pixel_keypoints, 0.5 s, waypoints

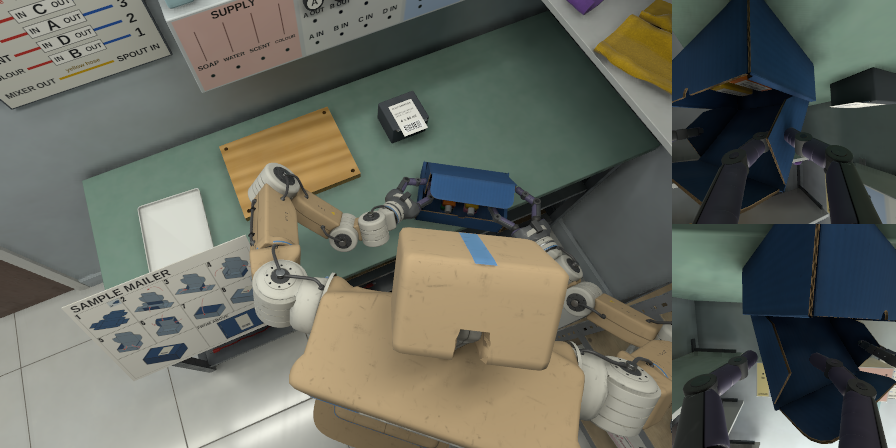R 448 -70 1141, -36 -79 49, -93 36 -10, 60, tips 0 -39 146, 0 38 147. L 240 -107 1162, 64 -50 58, -74 -61 29, 0, tips 0 8 145, 0 -7 147. Base. Camera 1173, -4 -37 -93

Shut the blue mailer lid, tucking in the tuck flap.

R713548445689490464669500446t500500500i500501500 L563472500585437500591443500t500490496i500519489 B500500500
